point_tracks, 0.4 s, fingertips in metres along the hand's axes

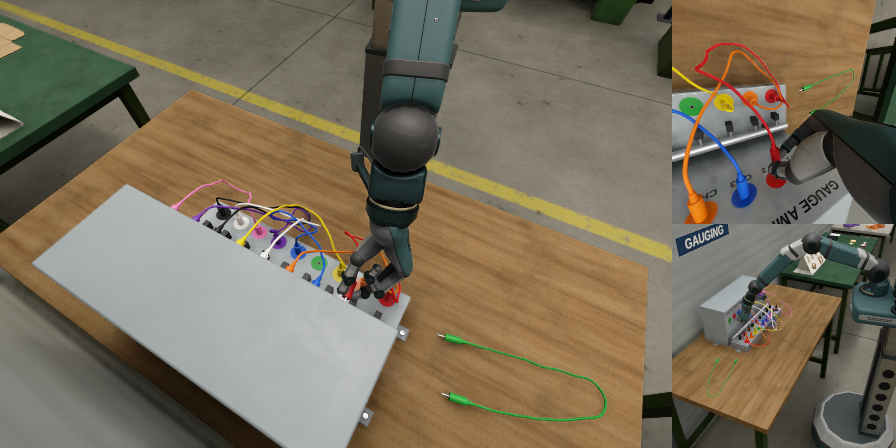R 24 100 483, -65 70 29, 75 52 41, 2, tips 16 35 125, 16 59 125, 7 45 64. Camera 1447, -1 -55 -83
0: (408.6, 234.7, 0.448)
1: (345.6, 286.7, 0.478)
2: (356.2, 293.1, 0.487)
3 thumb: (0.016, 0.035, 0.125)
4 index: (0.016, 0.059, 0.125)
5 middle: (0.007, 0.045, 0.064)

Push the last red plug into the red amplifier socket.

0: (405.2, 246.2, 0.438)
1: (340.3, 295.3, 0.474)
2: (350.5, 302.5, 0.480)
3 thumb: (0.016, 0.040, 0.123)
4 index: (0.017, 0.053, 0.124)
5 middle: (0.007, 0.045, 0.066)
